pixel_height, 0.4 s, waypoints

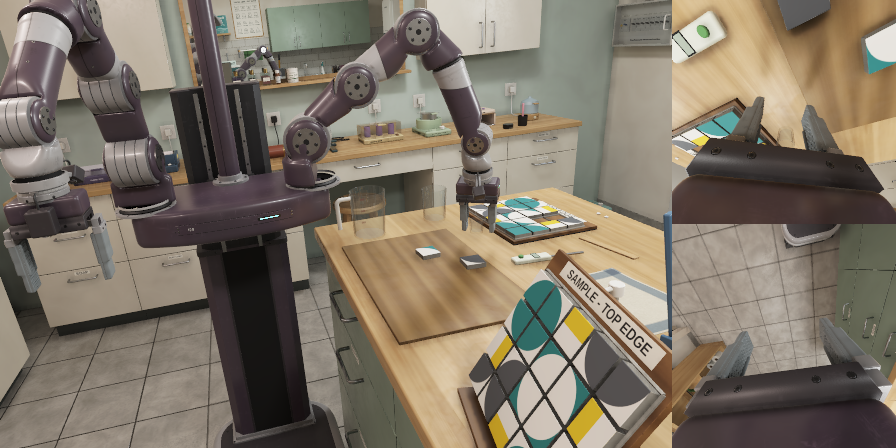R -420 283 630, 0 100 0, 97 0 23, 94. L 314 454 1104, 6 99 13, -91 0 42, 54. Base. Camera 515, -3 35 93, 100 9 0

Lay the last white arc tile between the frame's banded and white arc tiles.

R070274232 L435236051507432500500 B500500500
